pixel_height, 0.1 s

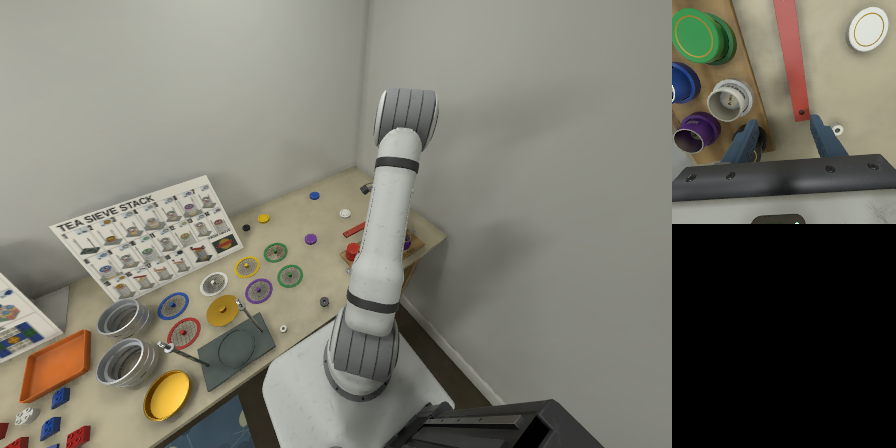R 182 655 650, 0 100 0, -46 0 89, 62. Base. Head -33 48. Camera 735, 0 75 67, 100 0 0

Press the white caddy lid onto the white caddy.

R367207079500490500500
